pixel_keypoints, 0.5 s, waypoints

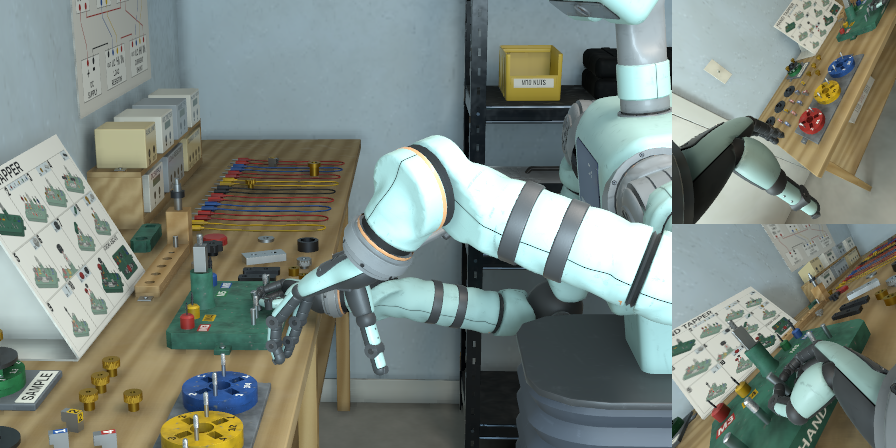R -131 126 1790, -89 26 -38, -43 -18 88, 1, tips 15 29 91, 16 46 92, 5 38 54. L -5 126 1057, 1 97 26, 91 9 -40, 81, tips 13 10 103, 18 -89 104, 3 -90 105. Base. Camera 617, -1 -97 -26

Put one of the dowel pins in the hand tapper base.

R486588501422622503418618500t500504499i500497498m500500500 L491514500t500500500 B500500500
